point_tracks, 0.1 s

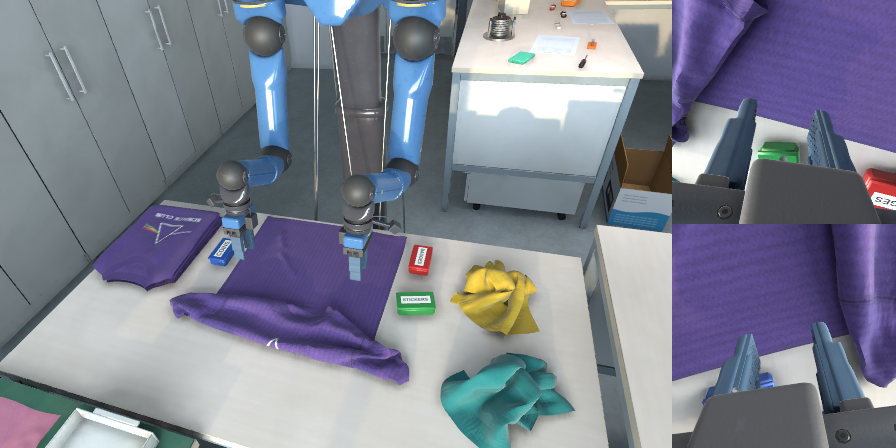R -253 70 1217, 3 86 50, -32 49 -81, 43. L 57 116 1120, 3 86 51, 32 -49 81, 42. Base. Camera 1713, -8 -77 -63
0: (237.4, 210.3, 1.157)
1: (249.1, 242.5, 1.243)
2: (238.0, 254.6, 1.191)
10: (357.3, 228.1, 1.060)
11: (360.9, 261.7, 1.145)
12: (354.1, 275.5, 1.095)
base: (0.000, 0.000, 0.000)

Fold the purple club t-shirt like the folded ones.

0: (234.6, 216.5, 1.141)
1: (246.7, 248.4, 1.228)
2: (236.0, 260.6, 1.179)
10: (353.6, 235.1, 1.047)
11: (357.7, 267.9, 1.134)
12: (350.6, 282.6, 1.084)
